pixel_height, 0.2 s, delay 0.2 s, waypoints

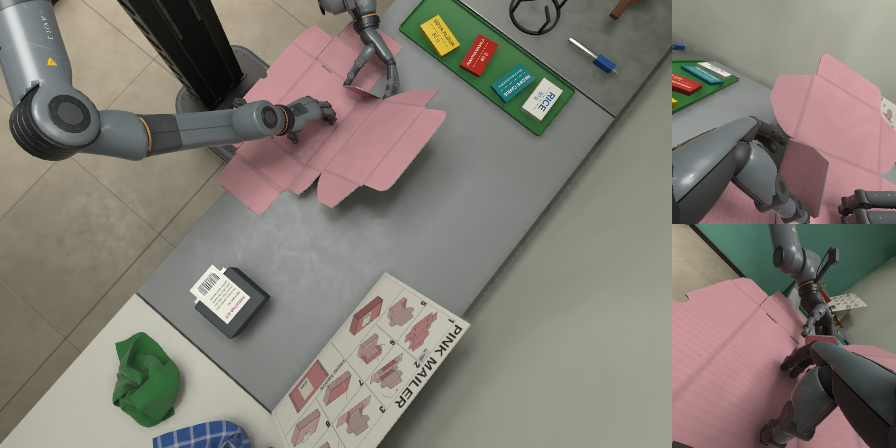R -63 992 380, 14 98 -11, 73 -2 68, 77, tips 17 -1 124, 28 93 125, 6 93 125, -17 94 121. L 83 967 467, -36 43 -83, -92 -4 38, 85, tips 17 4 124, 28 -98 124, 6 -97 125, -17 -98 121. Base. Camera 1011, 1 99 13, 100 -1 0

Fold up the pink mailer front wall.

R307126014500501500498t501501500i500500500m500500500r500500500 L371077049502504493501t500499500i500499501m500498500r500499500 B500500500
